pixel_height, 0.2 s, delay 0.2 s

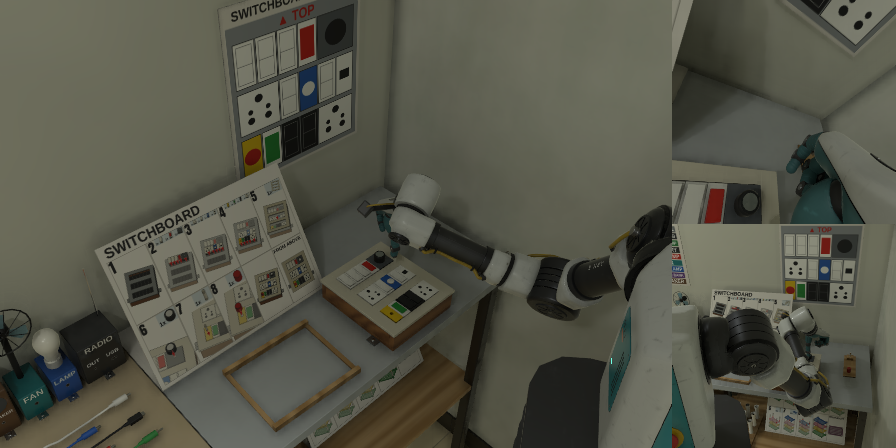R 117 952 1131, 0 100 1, -27 -1 96, 43, tips 15 4 124, 15 81 115, 6 43 74, -10 40 66, -21 39 60. Base. Camera 1051, 0 63 78, 100 0 0

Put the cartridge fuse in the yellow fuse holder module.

R393210099506487502477t501516482i502483493m500500500l500500500 B500500500
